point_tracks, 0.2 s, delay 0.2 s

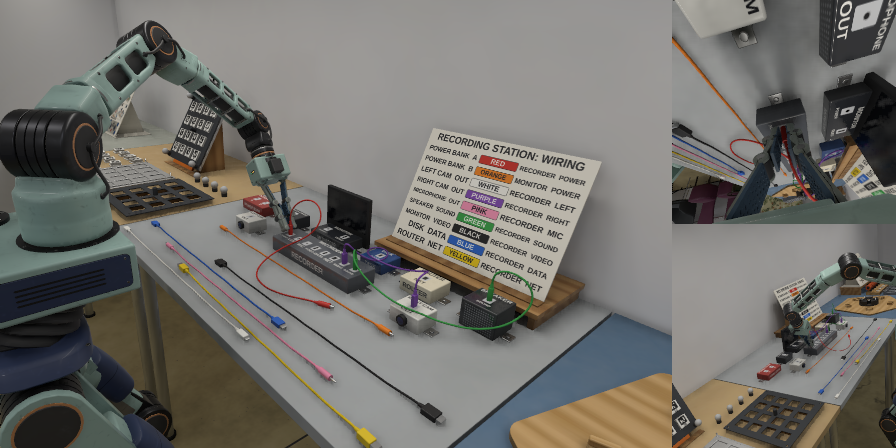R -129 -3 1253, 34 94 -10, 76 -21 62, 11. Base. Camera 533, 3 -93 -37
0: (271.2, 179.8, 1.264)
1: (281.4, 223.1, 1.243)
2: (290.8, 220.6, 1.262)
base: (0.000, 0.000, 0.000)

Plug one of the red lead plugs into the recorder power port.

0: (270.9, 179.1, 1.264)
1: (278.6, 222.9, 1.238)
2: (292.7, 219.3, 1.266)
